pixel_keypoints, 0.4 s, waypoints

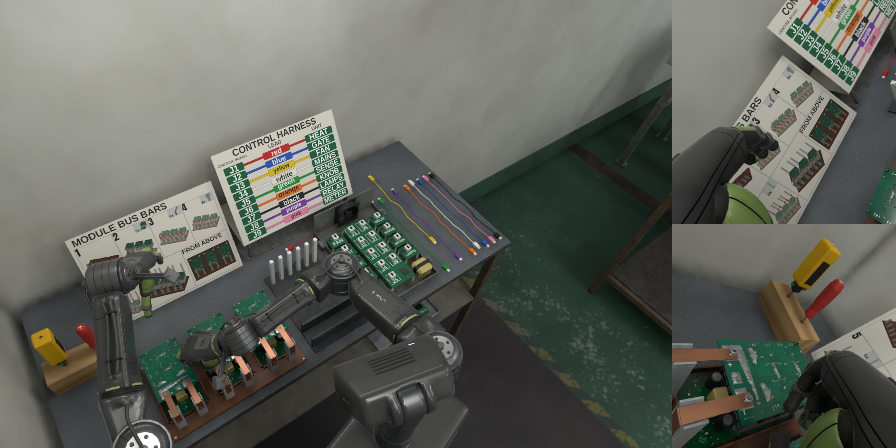R -347 359 1241, -16 60 78, -97 -24 -1, 9, tips 18 30 107, 18 64 108, 7 44 74, -10 42 64, -22 39 59. L -407 140 1095, -4 63 78, 8 78 -63, 96, tips 15 22 118, 21 -115 119, 4 -115 120, -13 -116 116, -28 -113 96. Base. Camera 1339, 5 -63 -78

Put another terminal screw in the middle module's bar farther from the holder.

R414632556418665553404660552t500500500i500500500m500500500r500498501l501500500 L305544501315625501323559501m500500501r500500500l500500500 B500500500
